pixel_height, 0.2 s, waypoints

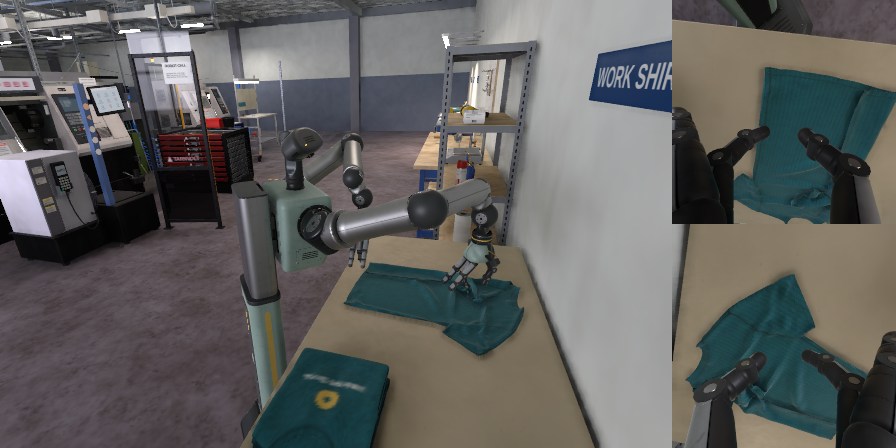R 434 615 1008, 0 100 0, -97 0 -23, 40, tips 0 -30 145, 23 103 129, 0 28 147, -23 102 130. L 81 618 1236, 0 100 0, 28 0 96, 32, tips 0 25 145, 23 -101 131, 0 -24 147, -23 -103 129. Base. Camera 822, -1 36 93, 100 3 0

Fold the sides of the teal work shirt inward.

R475282207500500500499t500500500i500500500m500500500r500501499 L361255204500500500501t500500500i500498498m500500500r500500500 B473467502
